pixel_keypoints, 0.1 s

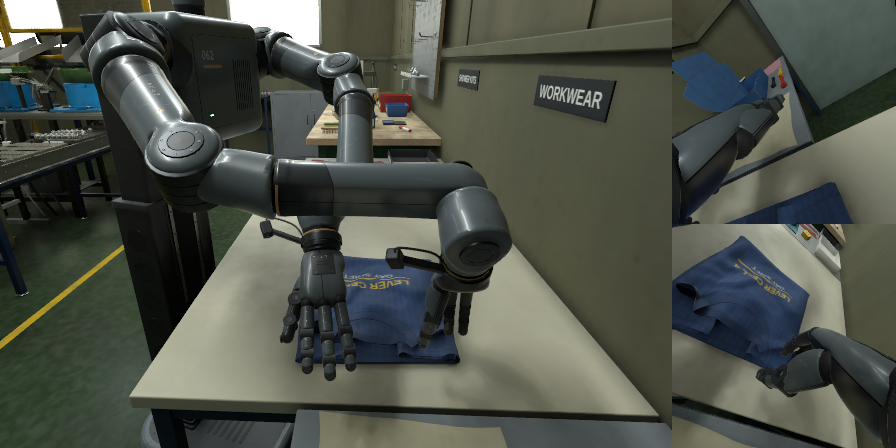R 163 171 591, 0 97 23, 22 -22 95, 40, tips 46 35 122, 28 95 124, 6 87 128, -16 81 123. L -31 178 590, 1 97 26, -12 -25 96, 28, tips 58 -103 74, 33 -143 96, 6 -153 101, -22 -145 97. Base. Camera 1268, -1 -92 -39

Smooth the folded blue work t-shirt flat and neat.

R610554500606680504604653496t518561458i505542478m500563477r495552484 L477562500478661497480685504t500500500i500500500m500500500r500501501 B500500500
